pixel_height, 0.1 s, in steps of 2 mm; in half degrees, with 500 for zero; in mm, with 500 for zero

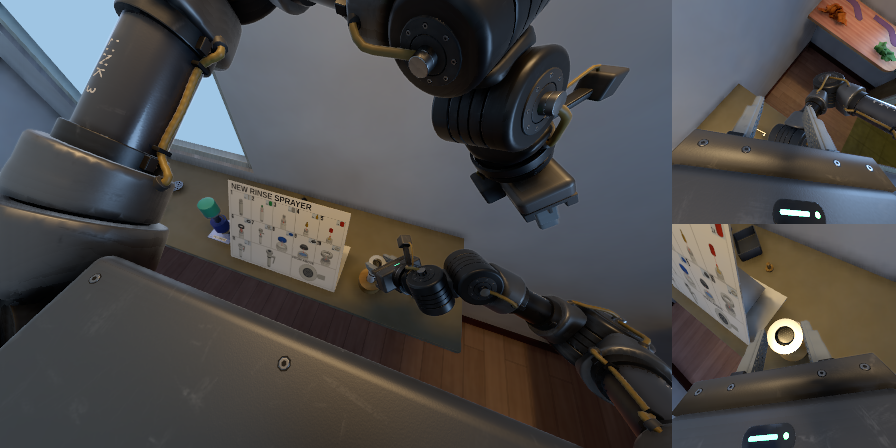R 119 578 282, -31 71 63, 90 1 44, 47. L 281 243 212, 70 71 7, 10 0 -100, 54. Camera 1604, 0 81 58, 100 0 0

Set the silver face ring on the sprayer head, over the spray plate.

R376260512500500500496
